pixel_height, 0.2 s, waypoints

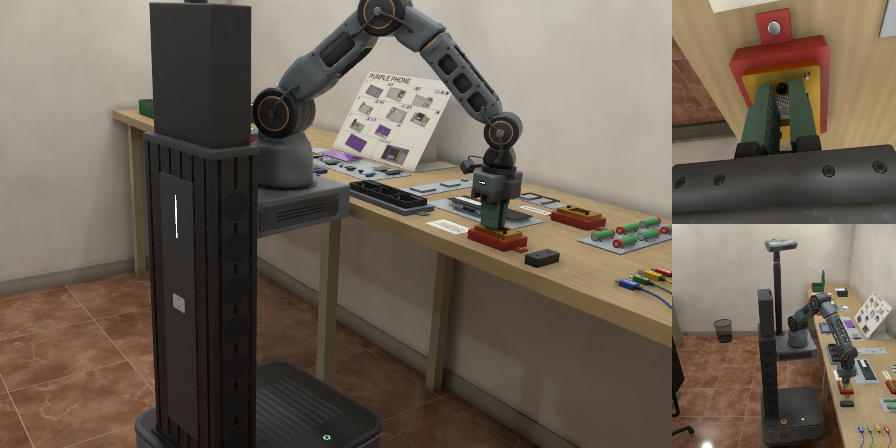R 344 378 1306, 0 100 0, 79 0 61, 12. Base. Camera 422, 1 29 96, 100 -4 0

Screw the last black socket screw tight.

R493219043500465500500 B500500500
